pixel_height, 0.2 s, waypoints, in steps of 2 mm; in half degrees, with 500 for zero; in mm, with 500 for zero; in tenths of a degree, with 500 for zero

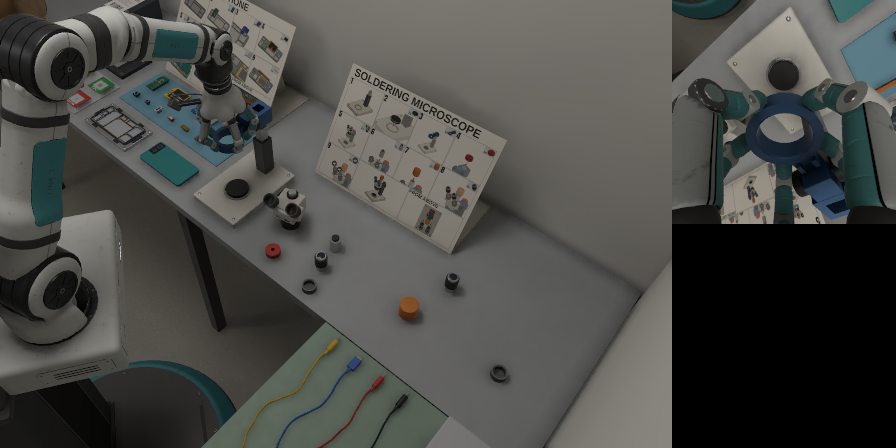R -233 967 1010, 1 100 1, 65 -2 76, 63, tips 0 -38 145, 37 -12 146, 24 32 146, -24 32 146, -37 -11 146. Base. Camera 1930, 1 79 62, 100 -2 0

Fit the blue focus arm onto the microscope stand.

R228138479501500500485t500533483i456514472m471461470r530463471l544514472 B500500500
